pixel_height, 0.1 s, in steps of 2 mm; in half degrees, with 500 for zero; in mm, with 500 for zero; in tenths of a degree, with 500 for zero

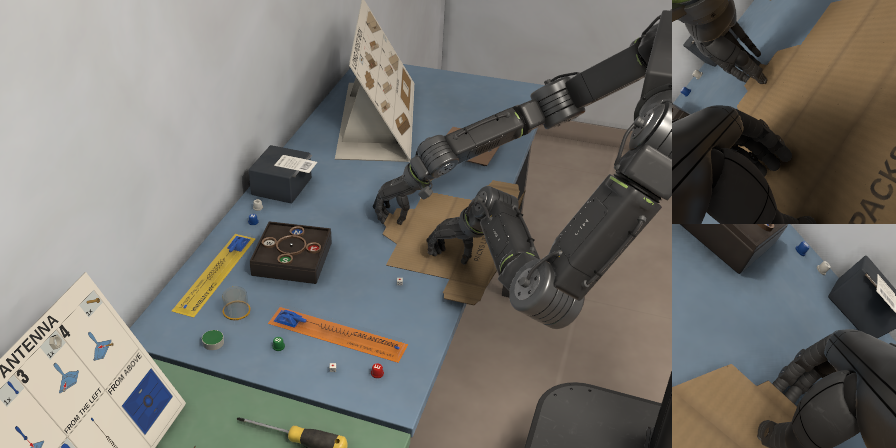R 99 1125 1532, 2 100 0, -95 2 31, 23, tips 12 23 104, 18 58 106, 3 58 106, -10 58 102, -23 59 92. L 222 1127 1405, 0 100 1, 75 1 -67, 47, tips 11 -9 103, 18 -68 105, 4 -69 104, -10 -70 102, -23 -72 92. Base. Camera 1920, -1 60 80, 100 3 0

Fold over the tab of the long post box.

R394221394501500504498t500499501i500497500m500498499r500497500l500500500 L451257391500500501499t501499501i500499500m500499500r500500500l500500500 B500500500
